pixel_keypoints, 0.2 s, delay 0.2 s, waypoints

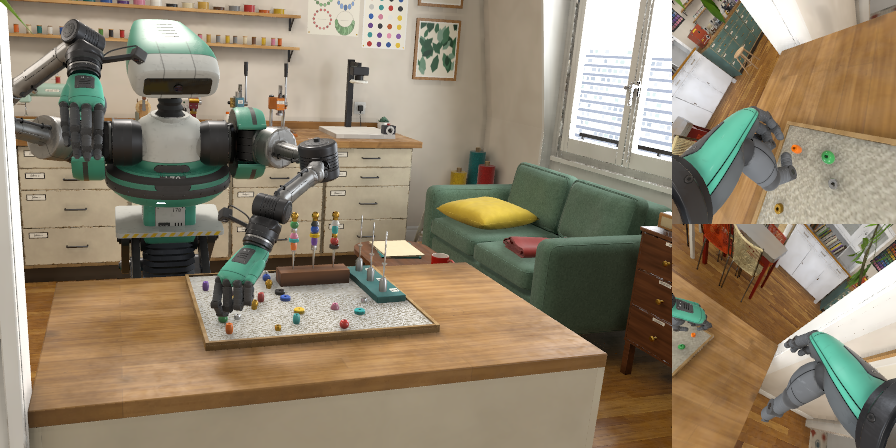R -447 -140 1281, -5 97 25, 30 25 -92, 96, tips 15 -12 123, 21 106 124, 4 106 125, -13 107 122, -28 104 102. L -199 175 1335, -6 97 25, 47 -20 86, 11, tips 17 -28 106, 17 -66 108, 6 -43 74, -10 -40 66, -21 -39 60. Base. Camera 563, 5 -97 -25

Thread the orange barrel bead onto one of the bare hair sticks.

R257288500260379500259393500 L397550501402633503390642499t500500499i500500500m500500500r500500500l501500500 B500500500
